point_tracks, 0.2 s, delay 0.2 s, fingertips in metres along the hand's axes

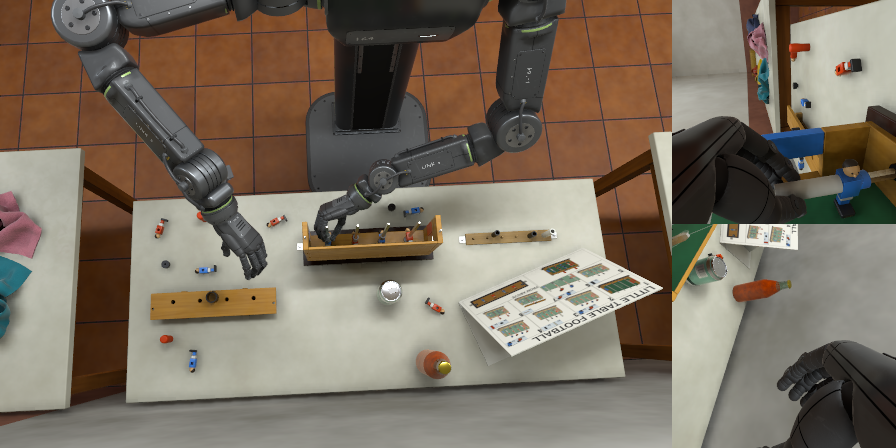R -183 69 967, -25 67 70, 89 45 -11, 51, tips 12 8 104, 18 71 105, 3 71 105, -10 71 103, -23 73 92. L -19 28 1199, -17 87 47, 99 13 10, 8, tips 12 -28 105, 18 -50 106, 3 -47 106, -10 -41 102, -23 -45 92. Base. Camera 1946, 0 -21 -98
0: (248.8, 216.5, 0.883)
1: (224.9, 250.4, 0.971)
2: (256.4, 266.8, 0.963)
3 thumb: (0.012, 0.008, 0.104)
4 index: (0.018, 0.071, 0.105)
5 middle: (0.003, 0.071, 0.105)
6 ring: (-0.010, 0.071, 0.103)
7 little: (-0.023, 0.073, 0.092)
10: (335.4, 189.5, 1.143)
11: (332.8, 235.2, 1.200)
12: (321.5, 233.7, 1.197)
13 thumb: (0.012, -0.028, 0.105)
14 index: (0.018, -0.050, 0.106)
15 middle: (0.003, -0.047, 0.106)
16 ring: (-0.010, -0.041, 0.102)
17 little: (-0.023, -0.045, 0.092)
base: (0.000, 0.000, 0.000)

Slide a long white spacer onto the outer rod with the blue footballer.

0: (249.0, 216.4, 0.883)
1: (224.9, 250.3, 0.971)
2: (256.6, 266.8, 0.963)
3 thumb: (0.013, 0.007, 0.104)
10: (336.1, 182.2, 1.137)
11: (334.5, 228.7, 1.195)
12: (320.3, 226.7, 1.191)
13 thumb: (0.012, -0.025, 0.105)
14 index: (0.019, -0.055, 0.106)
15 middle: (0.003, -0.051, 0.106)
16 ring: (-0.010, -0.046, 0.102)
17 little: (-0.023, -0.049, 0.092)
